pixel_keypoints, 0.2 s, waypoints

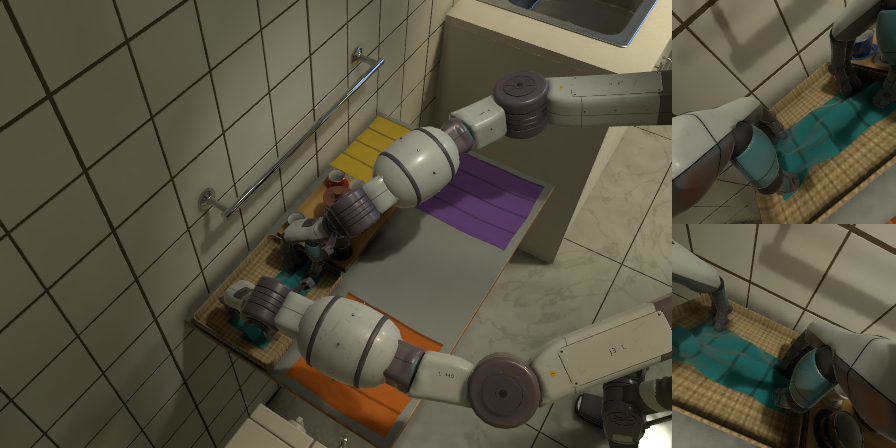R -80 103 1526, -5 74 67, -83 -41 38, 37, tips 21 29 153, 30 86 155, 6 87 154. L -185 219 1438, 4 64 77, 71 52 -46, 65, tips 21 -15 153, 30 -101 155, 6 -101 155. Base. Camera 1278, -2 -63 -78

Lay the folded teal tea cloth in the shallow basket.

R465509502476573501454555503t501498500i500502500m500503501 L408600502430663501404627503t500501500i500499500m500497500 B500500500
